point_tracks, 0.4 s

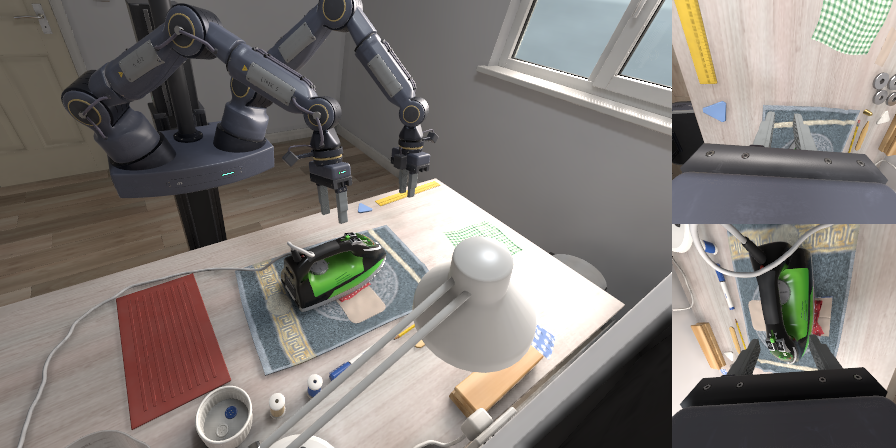R -5 -25 753, 10 92 37, -52 -27 81, 70. L 209 -98 944, 2 88 47, 49 40 -77, 26. Camera 641, 8 -77 -63
0: (327.2, 161.7, 0.708)
1: (343.0, 217.2, 0.716)
2: (323.4, 207.9, 0.789)
10: (409.5, 149.8, 0.887)
11: (411.1, 192.5, 0.926)
12: (400.7, 187.5, 0.961)

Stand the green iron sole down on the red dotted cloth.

0: (333.2, 188.5, 0.716)
1: (348.8, 243.1, 0.724)
2: (328.8, 231.5, 0.798)
